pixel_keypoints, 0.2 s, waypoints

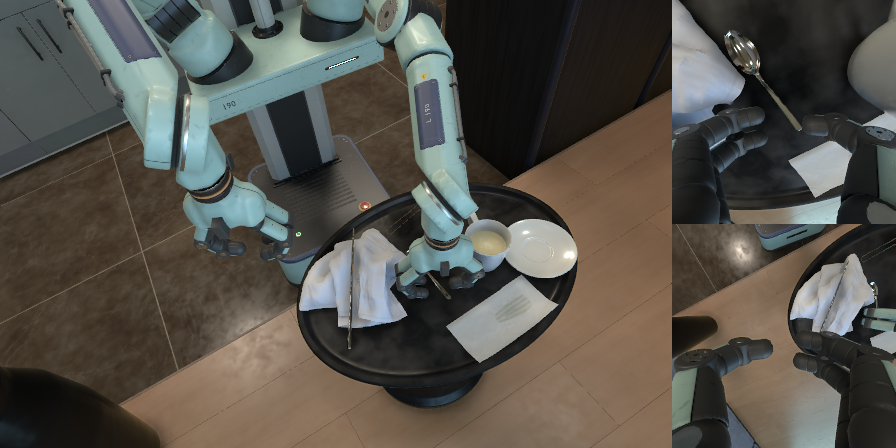R -136 43 710, 16 53 83, 99 -10 -12, 25, tips 0 -25 159, 15 23 160, -15 23 160. L 211 130 875, 15 60 78, 99 -11 -10, 42, tips 0 33 158, 15 -32 160, -15 -32 160. Camera 1486, -16 -60 -78

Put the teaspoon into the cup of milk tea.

R393478500407539500431535500t500500500i500500500m500500500 L602547506612592506586595505t500500500i500500500m500500500
